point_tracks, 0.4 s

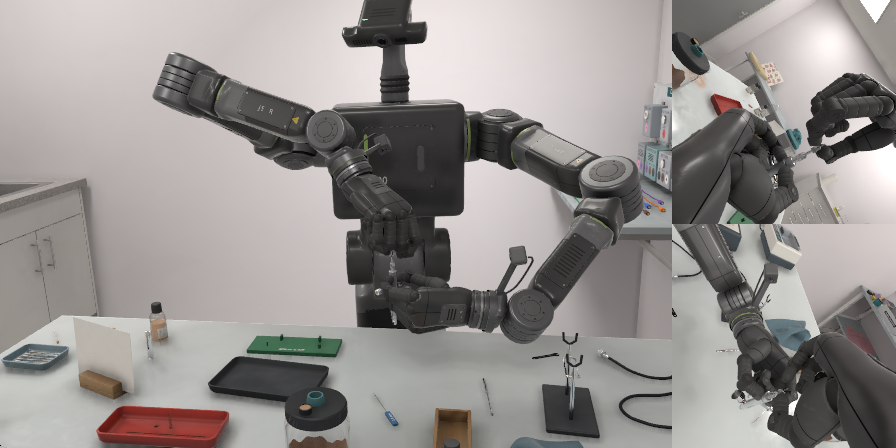R 89 56 969, 7 97 23, 69 12 -72, 6, tips 18 32 106, 18 62 108, 6 43 72, -9 40 63, -22 40 56. L 83 86 989, -71 -34 61, 69 -22 68, 0, tips 18 -36 106, 19 -55 108, 7 -45 62, -11 -43 55, -23 -42 51. Base. Camera 502, -4 -97 -24
0: (387.4, 183.5, 0.941)
1: (385.3, 256.9, 0.978)
2: (397.5, 259.6, 0.960)
3: (0.018, 0.032, 0.106)
4: (0.018, 0.062, 0.108)
5: (0.006, 0.043, 0.072)
6: (-0.009, 0.040, 0.063)
7: (-0.022, 0.040, 0.056)
10: (448.0, 308.3, 0.915)
11: (390.4, 274.8, 0.996)
12: (382.5, 278.3, 0.982)
13: (0.018, -0.036, 0.106)
14: (0.019, -0.055, 0.108)
15: (0.007, -0.045, 0.062)
16: (-0.011, -0.043, 0.055)
17: (-0.023, -0.042, 0.051)
base: (0.000, 0.000, 0.000)

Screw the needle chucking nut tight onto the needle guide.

0: (387.6, 184.1, 0.937)
1: (384.6, 258.5, 0.972)
2: (400.7, 258.3, 0.966)
3: (0.018, 0.031, 0.106)
5: (0.006, 0.044, 0.074)
6: (-0.009, 0.041, 0.065)
7: (-0.021, 0.040, 0.059)
10: (447.7, 308.2, 0.915)
11: (390.2, 274.8, 0.996)
12: (382.3, 278.3, 0.982)
13: (0.020, -0.055, 0.095)
14: (0.024, -0.035, 0.090)
17: (-0.022, -0.042, 0.050)
